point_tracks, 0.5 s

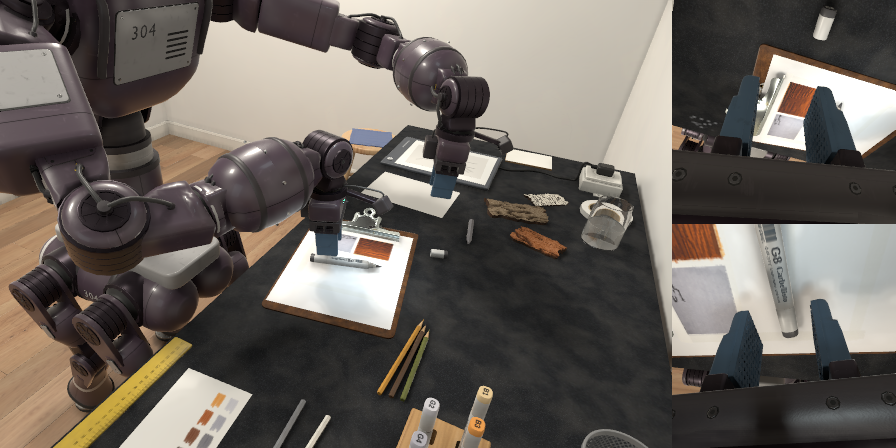R -12 32 837, 2 85 53, -14 53 -84, 40. L 204 -74 872, -10 84 53, -14 52 -84, 38. Camera 530, 6 -84 -54
0: (326.6, 182.5, 0.773)
1: (330.9, 231.3, 0.862)
2: (325.8, 249.5, 0.811)
10: (455.1, 125.8, 0.808)
11: (441.0, 191.7, 0.848)
12: (439.3, 178.5, 0.896)

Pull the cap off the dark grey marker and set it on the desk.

0: (297.8, 131.2, 0.731)
1: (305.5, 188.1, 0.820)
2: (298.6, 204.4, 0.769)
10: (455.1, 126.1, 0.808)
11: (440.9, 191.9, 0.848)
12: (439.2, 178.7, 0.896)
